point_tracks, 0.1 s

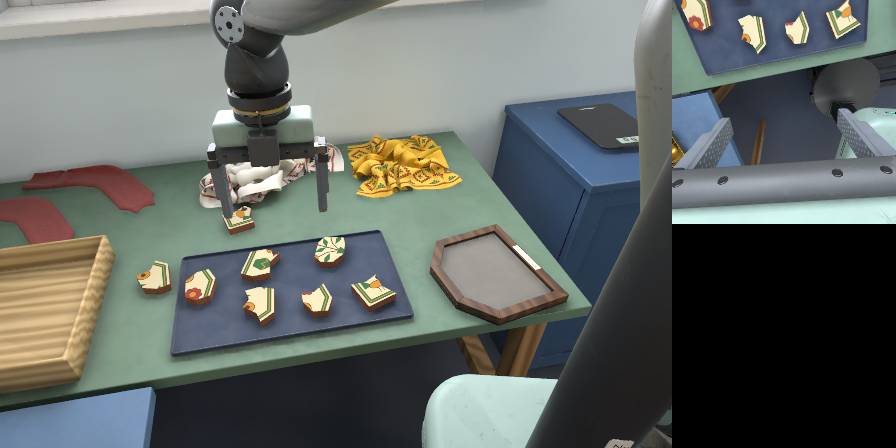R -78 -26 591, 4 81 58, 100 -7 3, 110. Base. Camera 650, -3 -77 -63
0: (261.9, 113.8, 0.521)
1: (223.3, 206.1, 0.589)
2: (324.7, 199.3, 0.593)
base: (0.000, 0.000, 0.000)

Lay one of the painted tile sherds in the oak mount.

0: (256.8, 89.8, 0.562)
1: (220.8, 180.6, 0.625)
2: (316.1, 171.9, 0.635)
